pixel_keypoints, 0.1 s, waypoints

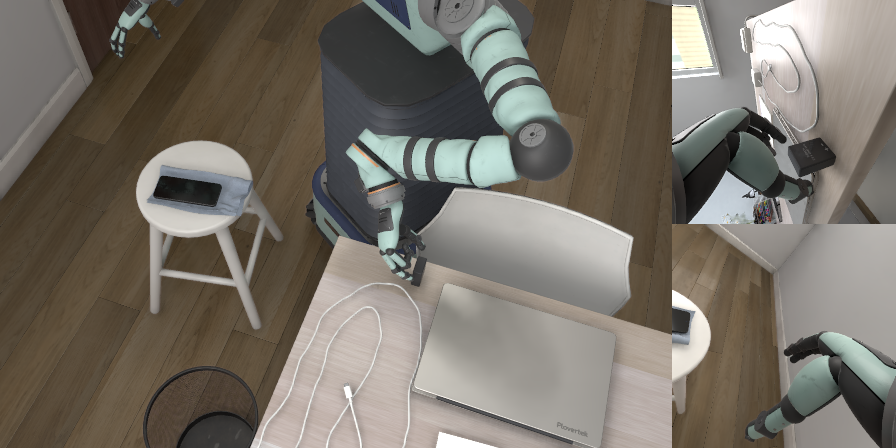R -467 -425 1647, 0 55 84, -81 50 -32, 81, tips 12 -10 103, 18 89 104, 3 90 105. L 138 65 1221, 67 59 45, 34 -78 52, 36, tips 13 -6 104, 13 -72 105, 5 -36 63. Camera 1846, 0 -55 -83

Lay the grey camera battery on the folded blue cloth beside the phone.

R291170500322219501285245500t500500500i500500500m500500499 L535502512581548508574577514t501489500i501512500m500500498
